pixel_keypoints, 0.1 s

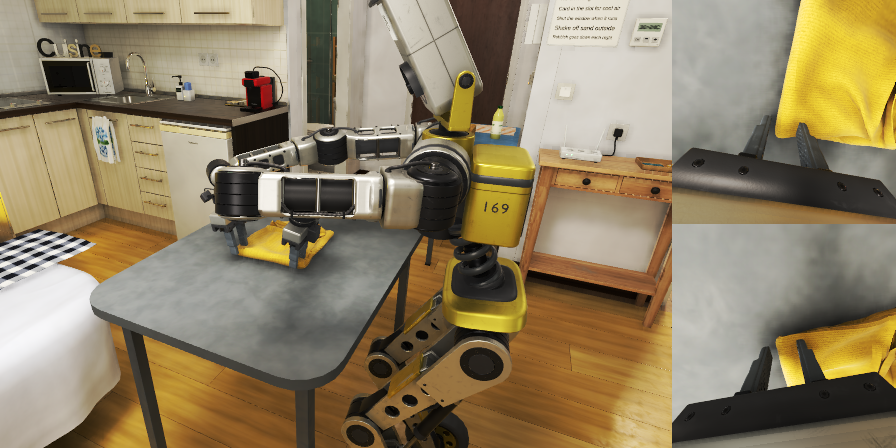R -262 58 1108, 11 87 47, 36 -48 80, 35. L -98 88 1051, -14 81 57, 38 -49 78, 36. Base. Camera 545, 2 -91 -41

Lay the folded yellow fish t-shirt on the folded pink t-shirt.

R393475503 L465497503 B500500500
